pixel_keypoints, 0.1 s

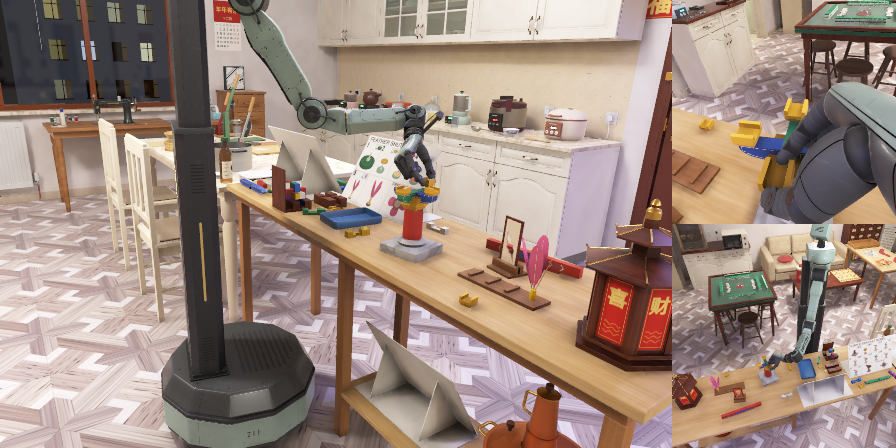R 275 -136 1535, 41 89 -21, -76 20 -62, 15, tips 20 31 149, 21 76 150, 8 52 79, -13 49 70. Base. Camera 556, 2 -95 -31

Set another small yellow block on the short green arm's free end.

R571385501589434498585435504t501514497i502487496m500500500r500500501
